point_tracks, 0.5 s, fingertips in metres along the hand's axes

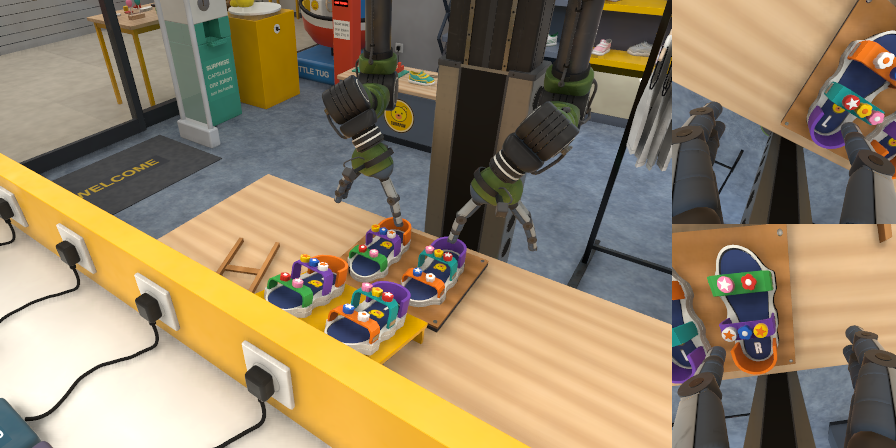R 71 -37 1058, -3 80 60, -80 -38 47, 126, tips 0 -75 146, 12 74 146, -12 74 147. L 302 28 952, 10 82 56, -97 -5 24, 126, tips 0 74 145, 12 -74 146, -12 -74 146. Base. Camera 691, -3 -82 -57
0: (371.8, 157.3, 0.986)
1: (396.8, 218.8, 1.024)
2: (340.7, 194.1, 1.092)
3 thumb: (0.000, -0.075, 0.146)
4 index: (0.012, 0.074, 0.146)
5 middle: (-0.012, 0.074, 0.147)
10: (495.7, 183.9, 0.885)
11: (452.1, 235.6, 0.970)
12: (530.8, 239.6, 0.934)
13 thumb: (0.000, 0.074, 0.145)
14 index: (0.012, -0.074, 0.146)
15 middle: (-0.012, -0.074, 0.146)
base: (0.000, 0.000, 0.000)

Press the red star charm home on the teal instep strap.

0: (362.1, 148.9, 0.999)
1: (387.2, 209.9, 1.038)
2: (332.4, 186.1, 1.106)
5 middle: (-0.012, 0.074, 0.146)
10: (502.7, 183.1, 0.857)
11: (458.3, 237.6, 0.941)
12: (539.5, 238.4, 0.909)
15 middle: (-0.012, -0.074, 0.147)
